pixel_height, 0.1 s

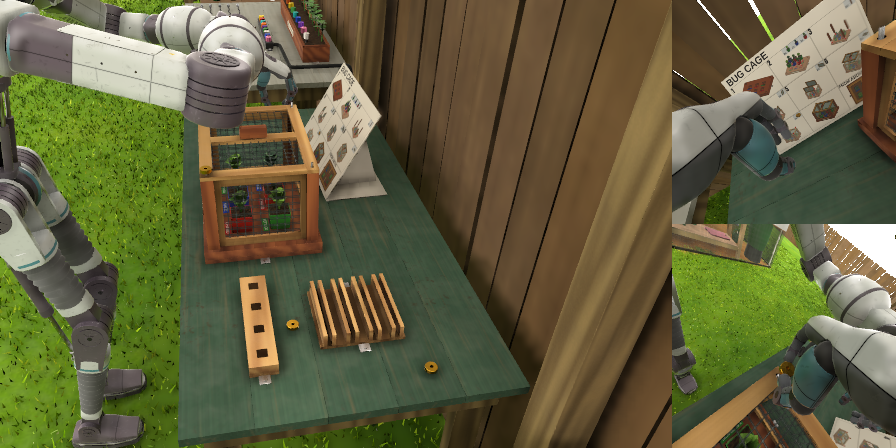R -346 665 1505, -4 100 1, -66 -3 75, 11, tips 25 35 133, 27 78 135, 9 55 81. L -164 764 1744, 1 100 0, -98 1 -20, 34, tips 21 -31 153, 34 -85 155, 9 -85 155. Base. Camera 939, 2 58 82, 100 -3 0

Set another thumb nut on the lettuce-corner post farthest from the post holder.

R202102272497500502496t500501499i501496499m500500501 L276101176500500500501t500500500m500500500
